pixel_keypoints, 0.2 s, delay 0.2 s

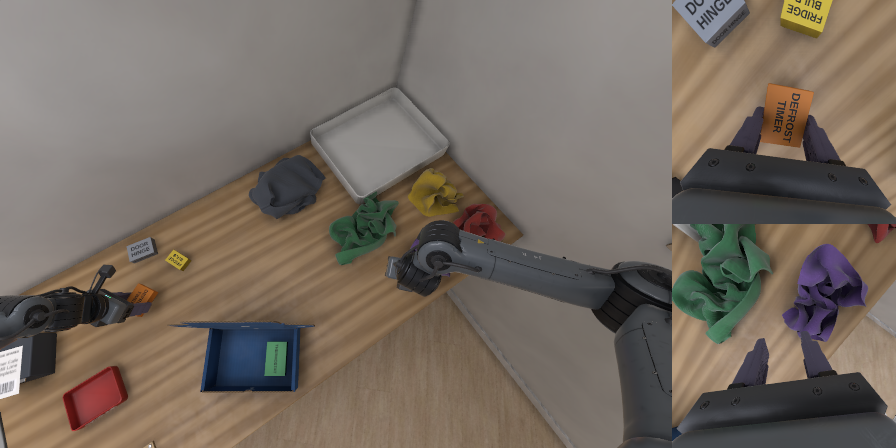R 172 118 776, 5 10 99, 98 19 -7, 46. L -556 219 810, 8 18 98, 91 39 -14, 54. Base. Head 0 69. Camera 900, 0 -36 -93

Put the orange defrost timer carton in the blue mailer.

R572569500 L253667380307660399285645398 B500500500
